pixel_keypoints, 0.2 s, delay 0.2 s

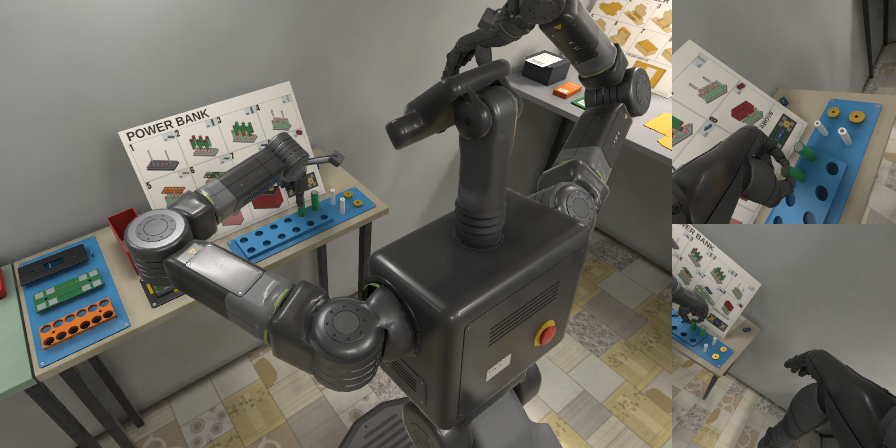R 271 -286 930, 2 74 67, -56 -55 62, 96, tips 15 -12 123, 21 106 124, 4 106 125, -13 107 122, -28 104 102. L -87 -61 1099, 2 74 67, 7 67 -74, 4, tips 15 -33 124, 16 -60 125, 7 -44 69, -10 -41 61, -21 -40 55. Base. Camera 761, -2 -74 -67

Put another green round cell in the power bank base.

R641203500 L459392491463458494463452489t501486496i502512496m500500497r500500496l500499498 B500500500
